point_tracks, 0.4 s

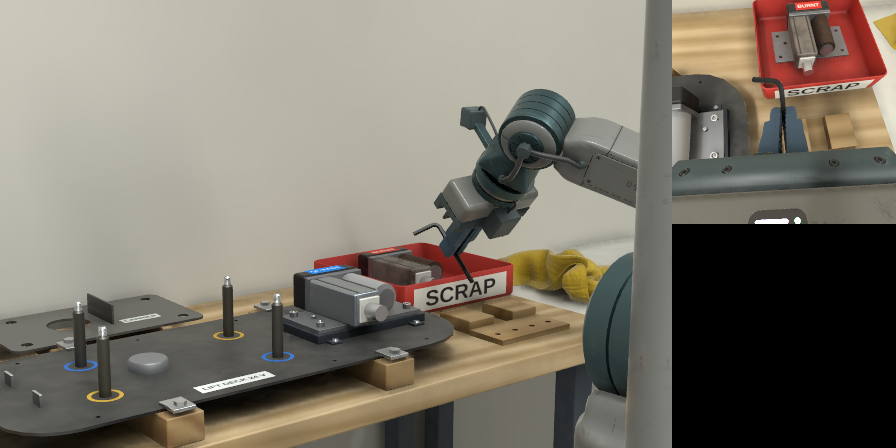R 147 26 1368, -33 58 74, 84 -19 52, 4. Camera 1192, 0 -98 -19
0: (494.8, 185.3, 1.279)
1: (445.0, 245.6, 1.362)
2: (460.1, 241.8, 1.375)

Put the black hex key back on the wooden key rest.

0: (507.9, 185.8, 1.295)
1: (461.8, 249.6, 1.375)
2: (476.6, 253.2, 1.379)
